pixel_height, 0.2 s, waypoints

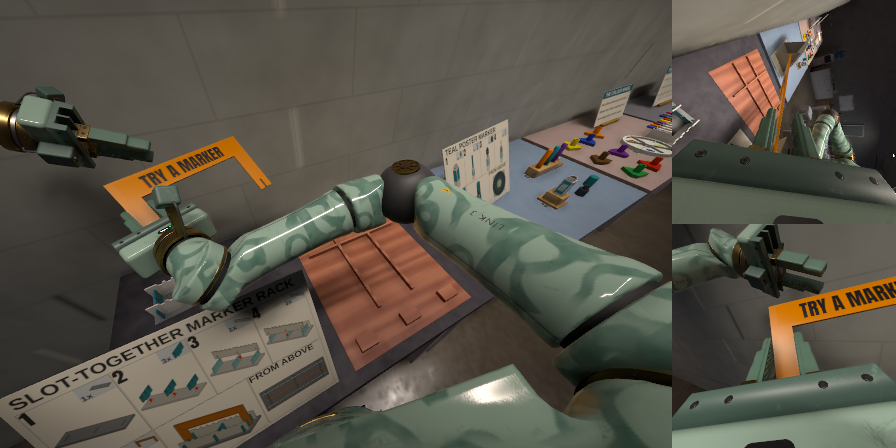R -325 261 272, -80 3 59, 59 4 80, 28. L -348 202 375, 86 41 30, 50 -79 -35, 24. Base. Camera 629, 0 73 69, 100 0 0

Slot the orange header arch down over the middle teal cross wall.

R142212368499501499491 L151152420500500500500 B500501500
